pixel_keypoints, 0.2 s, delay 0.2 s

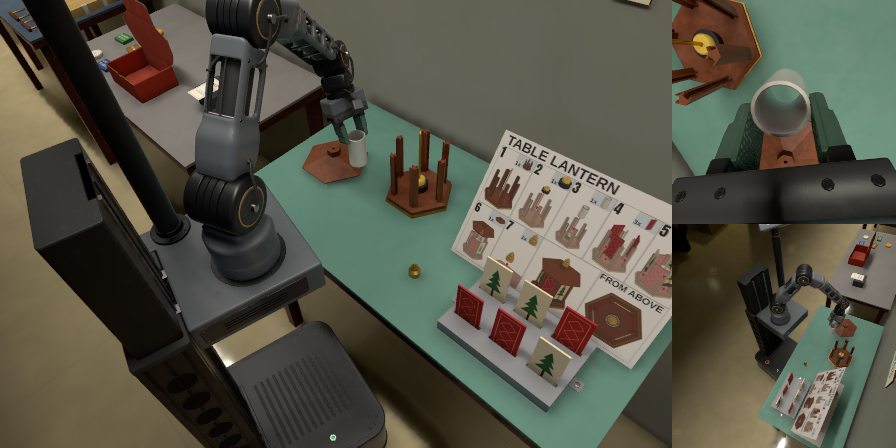R 42 -222 1192, 29 82 50, -82 48 -31, 44. Base. Camera 1754, -11 -66 -74

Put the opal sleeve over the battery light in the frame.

R533255459556321461538337461 B500500500
